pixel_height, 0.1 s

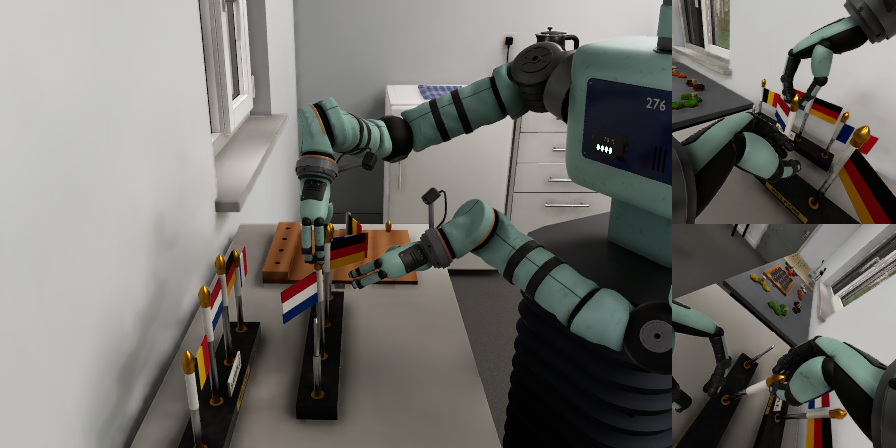R -33 384 804, 0 100 2, -22 2 -98, 9, tips 12 30 103, 20 51 105, 5 51 104. L 34 436 839, -68 53 51, 60 0 80, 13, tips 13 -27 104, 18 -52 105, 4 -52 105. Base. Camera 589, 0 38 92, 100 1 0

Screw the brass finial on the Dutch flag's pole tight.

R317255202499555501491t503515494i498493498m500494498 L359272153500500500501t500500500m500500500 B500500500
